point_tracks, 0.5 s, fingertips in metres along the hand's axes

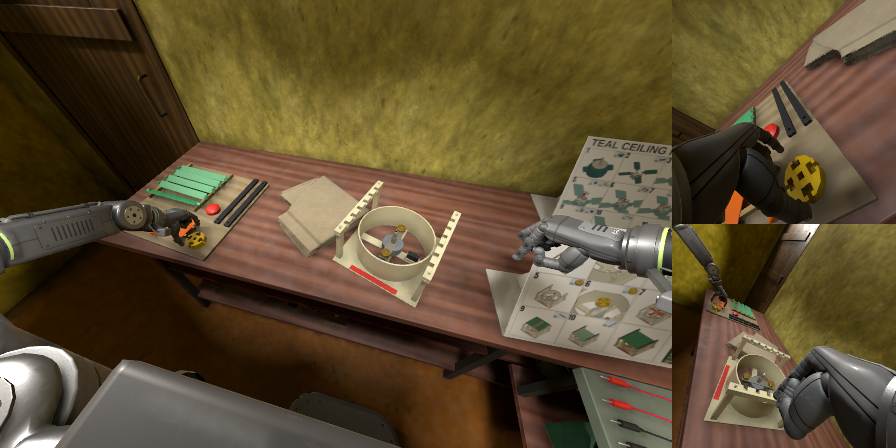R 310 55 395, -26 51 82, -51 -79 34, 0, tips 18 37 68, 14 40 105, 5 37 63, -9 34 55, -19 32 50. L -444 27 716, 0 65 76, -22 74 -64, 45, tips 12 0 104, 13 -79 105, 6 -36 62, -8 -34 55, -18 -33 50. Base. Head 14 49. Camera 1415, 0 -66 -75
0: (605.7, 217.6, 0.296)
1: (524.4, 260.6, 0.391)
2: (515.2, 250.6, 0.398)
3 thumb: (0.018, 0.037, 0.068)
4 index: (0.014, 0.040, 0.105)
5 middle: (0.005, 0.037, 0.063)
6 ring: (-0.009, 0.034, 0.055)
7 little: (-0.019, 0.032, 0.050)
10: (167.6, 203.7, 0.625)
11: (181.9, 240.4, 0.695)
12: (195.2, 224.0, 0.736)
13 thumb: (0.012, 0.000, 0.104)
14 index: (0.013, -0.079, 0.105)
15 middle: (0.006, -0.036, 0.062)
16 ring: (-0.008, -0.034, 0.055)
17 little: (-0.018, -0.033, 0.050)
base: (0.000, 0.000, 0.000)
head: (0.247, 0.850)

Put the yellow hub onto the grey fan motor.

0: (605.9, 217.7, 0.296)
1: (524.5, 260.6, 0.391)
2: (515.3, 250.6, 0.398)
6 ring: (-0.008, 0.034, 0.056)
7 little: (-0.019, 0.032, 0.051)
10: (170.7, 206.0, 0.634)
11: (184.4, 242.2, 0.703)
12: (197.4, 226.0, 0.745)
14 index: (0.012, -0.079, 0.105)
